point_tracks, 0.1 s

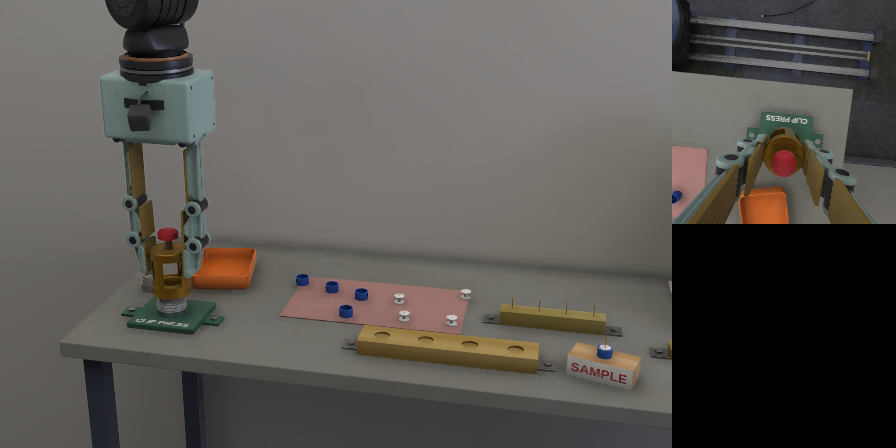R -220 40 1212, 0 94 34, -96 -9 25, 49. Camera 544, 0 -94 -34
0: (162.4, 165.6, 1.170)
1: (192.3, 255.6, 1.203)
2: (144.5, 250.4, 1.220)

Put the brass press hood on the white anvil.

0: (162.7, 168.0, 1.172)
1: (190.7, 257.4, 1.206)
2: (145.8, 253.4, 1.219)
